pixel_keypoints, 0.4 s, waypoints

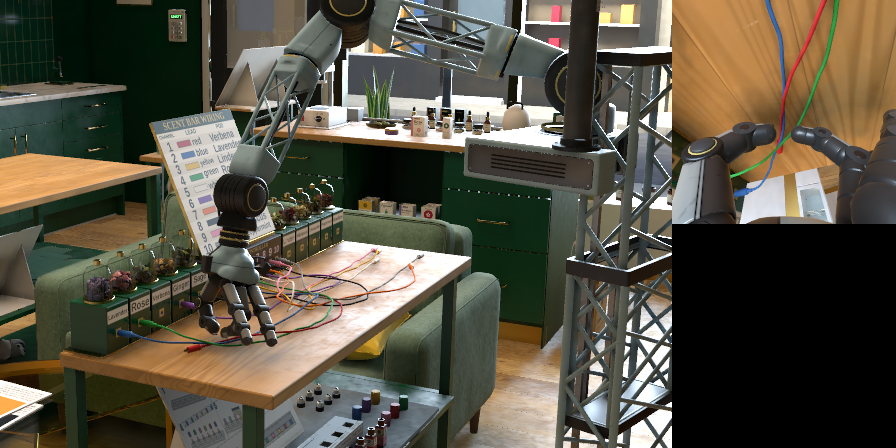R -230 217 2040, -15 99 1, 67 11 -74, 17, tips 0 -22 158, 30 124 157, 0 19 160, -30 125 157. Base. Camera 1569, 2 -98 -22

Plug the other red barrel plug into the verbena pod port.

R397587501381672502394679500t500500500i500500499m500500500r500499500 B500500500
